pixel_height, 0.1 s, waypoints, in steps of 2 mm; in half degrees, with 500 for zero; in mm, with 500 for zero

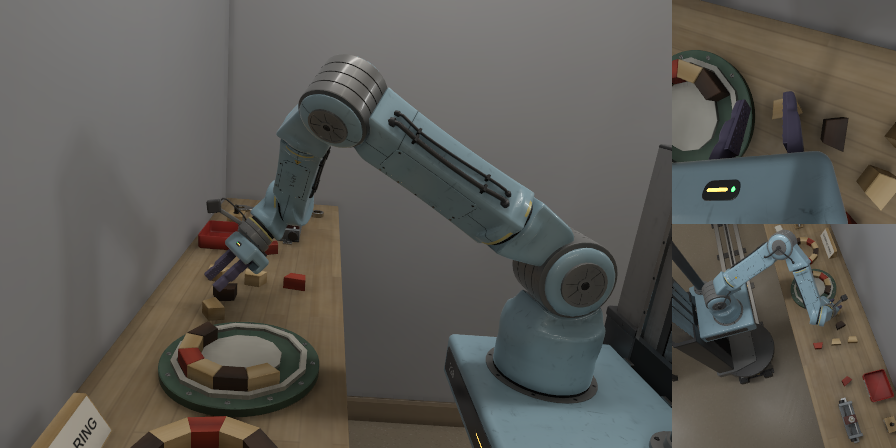R -193 385 890, -66 65 -38, -50 0 87, 40. Camera 1315, 2 29 96, 100 -8 0

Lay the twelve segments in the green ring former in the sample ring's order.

R219262465500526500500
